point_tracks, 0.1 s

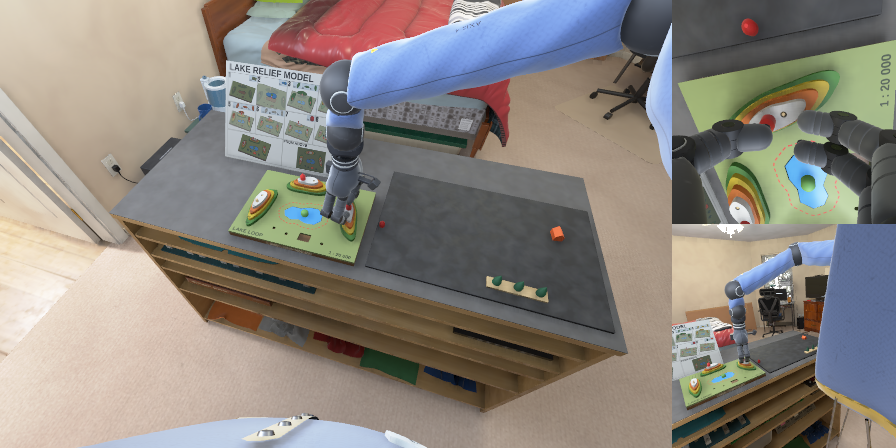R 25 -42 854, 3 54 84, -52 73 -45, 20, tips 0 -22 156, 15 21 160, -15 20 160. Base. Camera 718, 0 -62 -78
0: (344.2, 178.0, 0.753)
1: (347.9, 202.3, 0.863)
2: (340.5, 212.7, 0.845)
3: (0.000, -0.022, 0.156)
4: (0.015, 0.021, 0.160)
5: (-0.015, 0.020, 0.160)
base: (0.000, 0.000, 0.000)

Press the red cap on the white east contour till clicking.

0: (343.9, 181.5, 0.761)
1: (347.6, 205.4, 0.871)
2: (340.1, 215.8, 0.853)
3: (0.000, -0.022, 0.159)
5: (-0.015, 0.021, 0.160)
